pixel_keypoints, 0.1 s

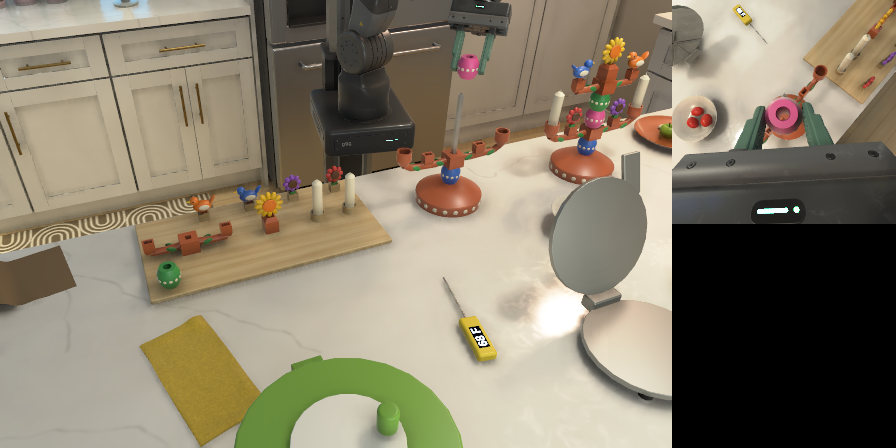R 255 -305 1118, -23 97 0, -93 -22 31, 41. Base. Camera 1613, 0 -81 -59

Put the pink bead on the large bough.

R642179485633272490623270479 B500500500
